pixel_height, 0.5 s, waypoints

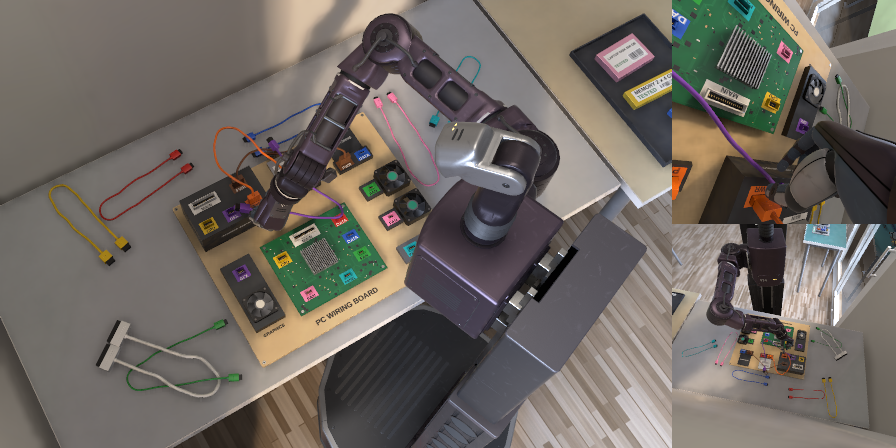R -92 1486 674, -45 76 47, -14 46 -88, 8, tips 13 25 105, 13 54 105, 5 36 63, -8 34 55, -18 33 50. Base. Camera 1583, 3 92 40, 100 -3 0

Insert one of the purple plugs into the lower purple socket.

R262209080500500500501t500500500i500500501m500500500r500500500l501500500 B500500500
